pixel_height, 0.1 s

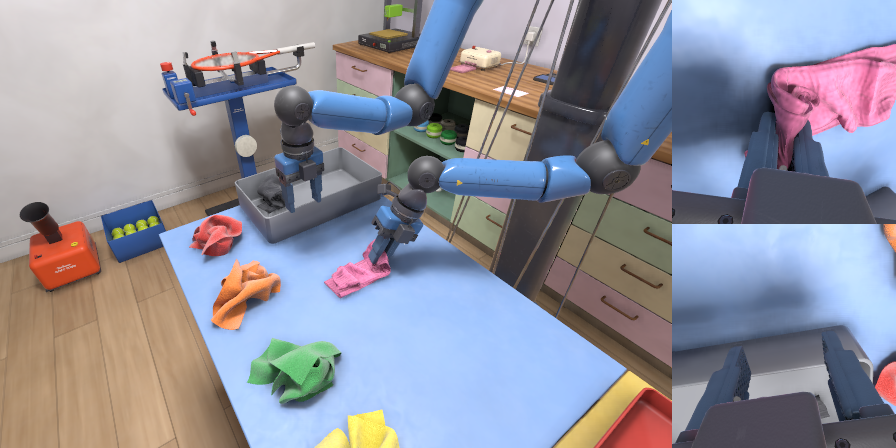R -91 479 705, 0 100 0, -83 0 -56, 60. L 80 587 623, -41 90 -11, -87 -43 -25, 14. Base. Camera 607, -2 62 79, 100 3 0

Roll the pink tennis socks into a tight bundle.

R302200128 L377257017500500500495 B500500500
